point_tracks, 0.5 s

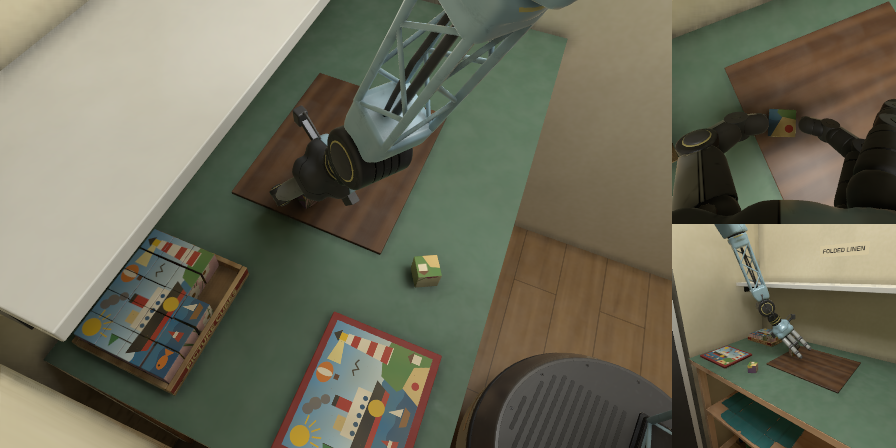R -52 -82 852, -34 4 94, 80 -51 31, 37, tips 0 -31 158, 30 124 158, 0 29 160, -30 125 157. Camera 738, 1 -54 -84
0: (327.9, 167.5, 0.739)
1: (293.3, 185.0, 0.843)
2: (319.2, 170.0, 0.861)
3: (0.000, -0.031, 0.158)
4: (0.030, 0.124, 0.158)
5: (0.000, 0.029, 0.160)
6: (-0.030, 0.125, 0.157)

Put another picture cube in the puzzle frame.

0: (327.8, 173.0, 0.753)
1: (295.1, 188.6, 0.858)
2: (317.9, 175.3, 0.874)
3: (0.000, -0.029, 0.157)
4: (0.030, 0.122, 0.159)
5: (0.000, 0.025, 0.159)
6: (-0.030, 0.120, 0.161)
